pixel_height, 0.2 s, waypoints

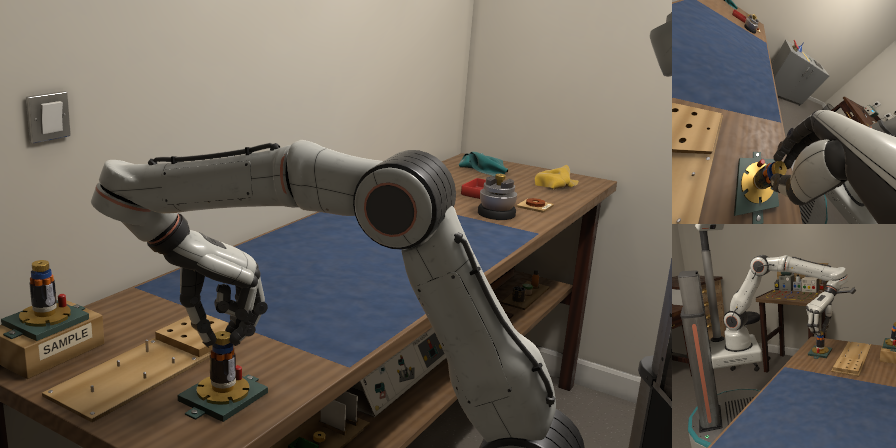R -163 582 1140, 2 100 1, 91 -2 42, 19, tips 21 45 177, 34 86 178, 9 85 178, -14 62 80, -31 59 72. Base. Camera 703, 1 33 95, 100 -3 0

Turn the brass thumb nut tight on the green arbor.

R221331119499530500485t502503499i500498499m500498499r500500500l501500500 B500500500
